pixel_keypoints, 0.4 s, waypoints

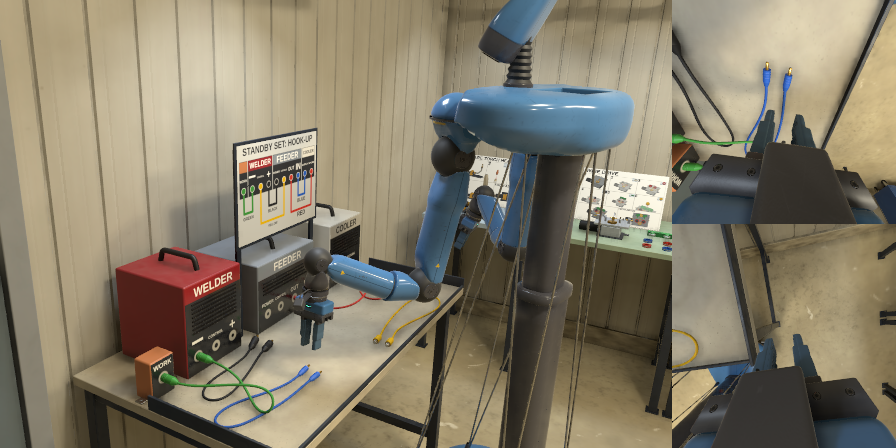R 489 79 2314, -33 84 43, 49 -24 84, 26. L -67 315 1556, -9 97 20, 81 19 -55, 27. Base. Camera 1713, 3 -96 -29

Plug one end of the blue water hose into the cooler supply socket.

R635490500 L473626488481688506467678505 B500500500
